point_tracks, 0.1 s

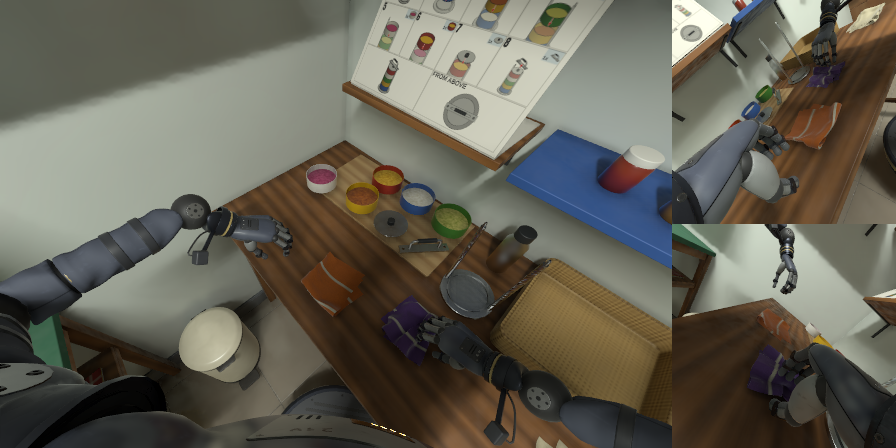R 221 288 621, -26 36 90, -65 -75 12, 36, tips 15 21 124, 21 72 125, 4 72 125, -13 72 122, -28 75 109. L -159 76 681, 18 58 80, -97 23 4, 40, tips 15 -20 125, 21 -75 125, 4 -75 125, -13 -75 122, -28 -77 109. Base. Head 8 52. Camera 696, 0 -62 -79
0: (463.5, 347.7, 0.513)
1: (436.4, 354.2, 0.618)
2: (420.0, 335.0, 0.624)
3: (0.015, 0.021, 0.124)
4: (0.021, 0.072, 0.125)
5: (0.004, 0.072, 0.125)
6: (-0.013, 0.072, 0.122)
7: (-0.028, 0.075, 0.109)
10: (254.1, 225.7, 0.585)
11: (262.5, 254.8, 0.682)
12: (284.7, 249.5, 0.679)
13: (0.015, -0.020, 0.125)
14: (0.021, -0.075, 0.125)
15: (0.004, -0.075, 0.125)
16: (-0.013, -0.075, 0.122)
17: (-0.028, -0.077, 0.109)
base: (0.000, 0.000, 0.000)
head: (0.140, 0.908)

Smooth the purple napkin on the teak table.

0: (463.0, 347.5, 0.516)
1: (436.0, 353.8, 0.620)
2: (419.7, 334.8, 0.626)
10: (254.1, 225.6, 0.586)
11: (262.4, 254.7, 0.682)
12: (284.8, 249.4, 0.680)
head: (0.142, 0.908)
